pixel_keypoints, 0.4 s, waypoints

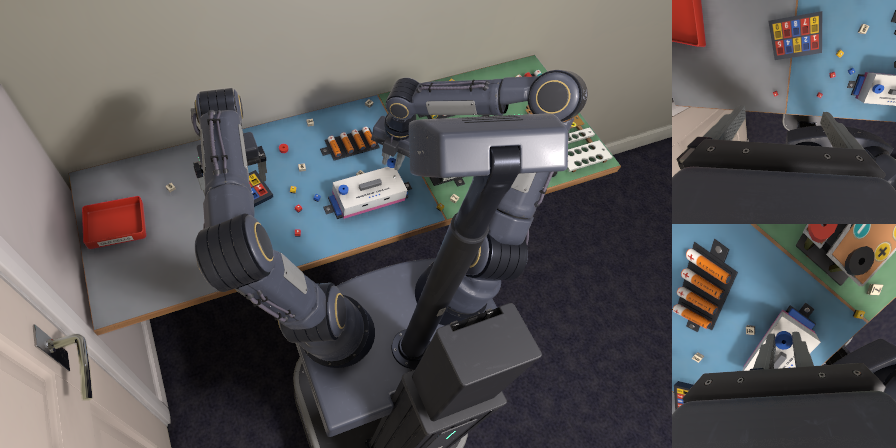R 140 -156 1390, -4 51 86, 87 44 -23, 23. L -214 -87 1169, -4 51 86, 94 -28 21, 110. Base. Camera 1202, 4 -51 -86

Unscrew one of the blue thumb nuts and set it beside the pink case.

R556352506550392507551406503 L391383500 B500500500
